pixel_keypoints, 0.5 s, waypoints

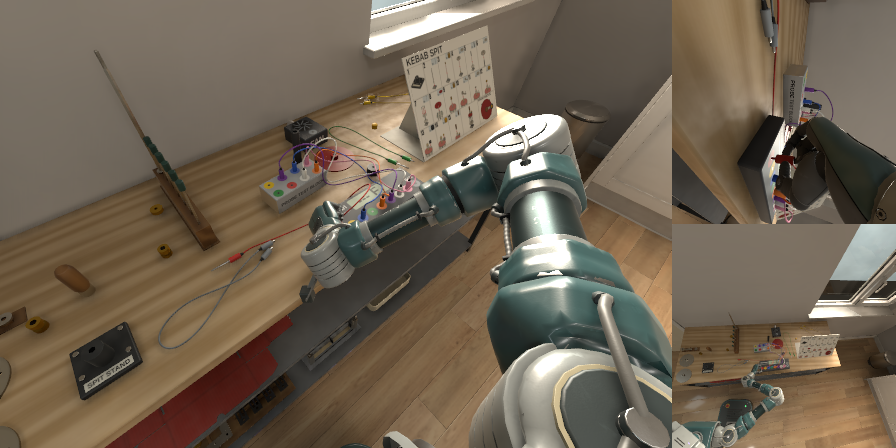R 18 5 720, 57 -5 82, -71 -54 46, 0, tips 15 37 105, 18 59 109, 7 45 63, -11 43 56, -22 42 51. Base. Camera 600, 0 -66 -75

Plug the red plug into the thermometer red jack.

R476513517510510516507506512t506524483i507473478m500500500r500500500l501499500 B500500500
